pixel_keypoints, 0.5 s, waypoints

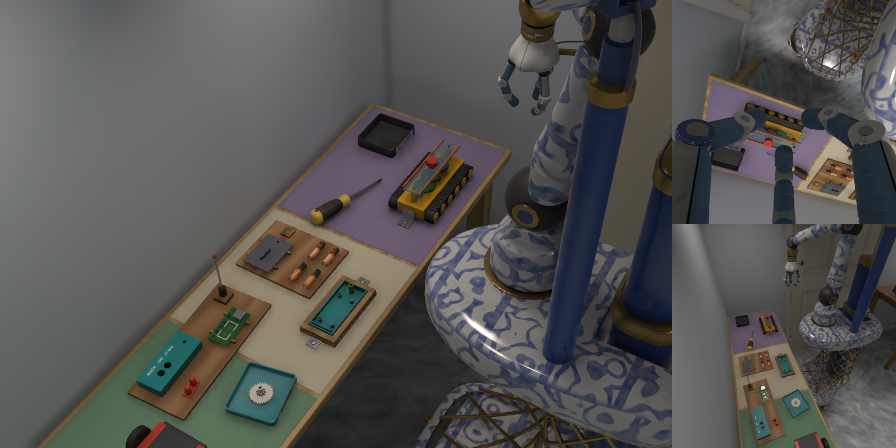R 372 -238 1677, 6 70 71, -66 56 -50, 37, tips 0 -27 147, 23 13 147, -23 13 147. Base. Camera 2102, -6 -71 -70

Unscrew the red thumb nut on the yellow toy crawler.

R682234509693306503663317515t500500500i500500500m500500500 B500500500
